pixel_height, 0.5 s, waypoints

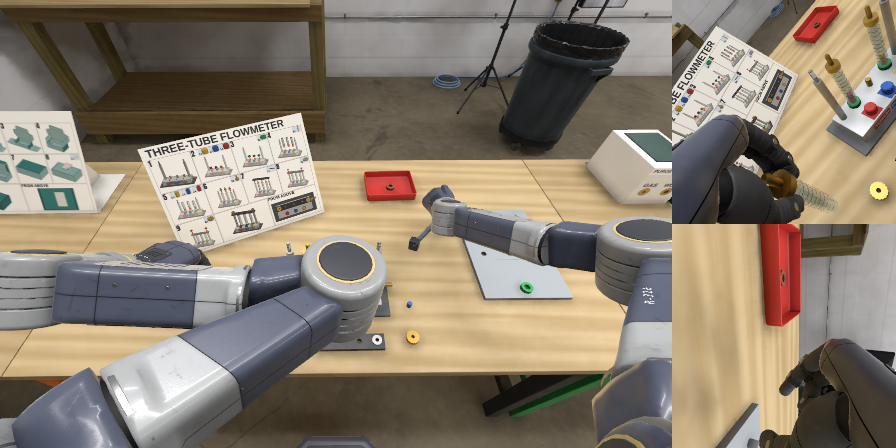R 309 622 582, 64 71 30, -42 0 91, 23, tips 16 20 124, 15 73 125, 6 44 74, -10 40 66, -22 39 59. L -236 465 255, 2 100 3, -34 3 -94, 13, tips 15 -31 124, 23 -59 125, 6 -58 125, -10 -43 56, -22 -42 51. Base. Head 0 49. Camera 699, 0 75 66, 100 0 0

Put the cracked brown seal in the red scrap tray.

R482238082500500500499t500500500i500500500m500500499r500500500l500500500 L197290235500500500487t501479492i499510497m500510495r500500500l500500500 B500500500
